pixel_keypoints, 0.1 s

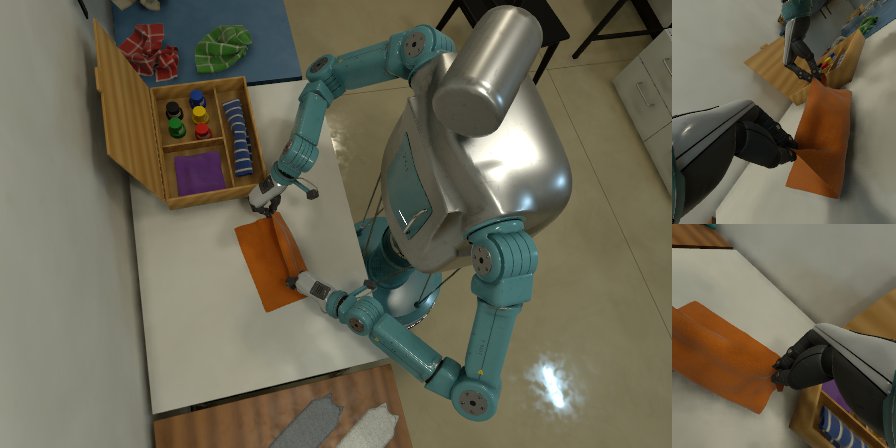R -178 -31 1257, -1 44 90, -94 31 -16, 0, tips 15 40 125, 23 48 125, 5 48 126. L -99 153 1210, -48 12 87, 74 60 32, 0, tips 13 -38 125, 23 -47 125, 5 -50 126. Base. Camera 1275, 12 -36 -92

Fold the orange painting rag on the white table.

R420453502430483502423486502t503523490i497488495m500492496 L476592502t504476491i496513494m500508496 B500500500
